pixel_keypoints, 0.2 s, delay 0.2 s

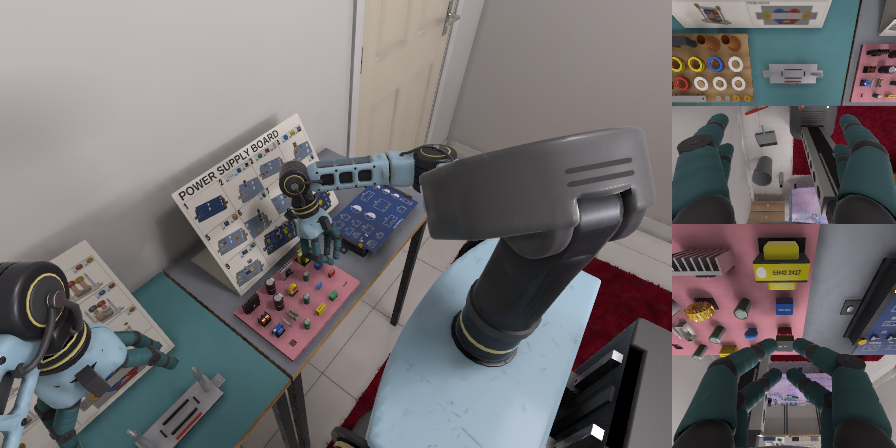R -21 80 924, 32 81 49, 60 -57 55, 15, tips 19 -15 131, 19 17 131, -19 10 130, -19 -10 130. L -278 214 471, -1 68 73, 61 -57 54, 112, tips 19 66 131, 19 -66 131, -19 -66 131, -19 66 131. Base. Camera 814, 2 -68 -73

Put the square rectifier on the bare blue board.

R490443581502503582507496572t500503499i500495498m500500500r500500500 L232691500 B500500500
